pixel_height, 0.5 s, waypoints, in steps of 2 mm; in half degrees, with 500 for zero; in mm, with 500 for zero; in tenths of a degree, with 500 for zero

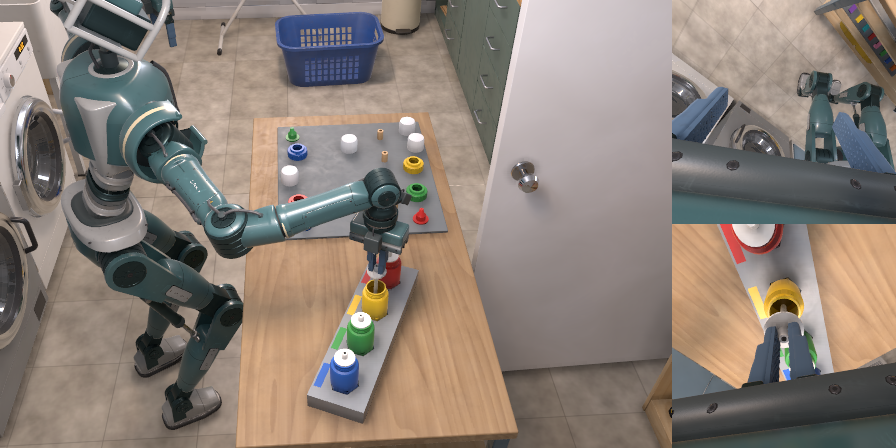R 84 1035 989, -1 100 -2, 91 0 -41, 11. L -503 940 1835, 1 100 0, 55 0 -83, 110. Base. Camera 2017, 0 68 73, 100 0 0

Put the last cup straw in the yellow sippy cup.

R375280468501500498498 L163033538500500501500 B500500500
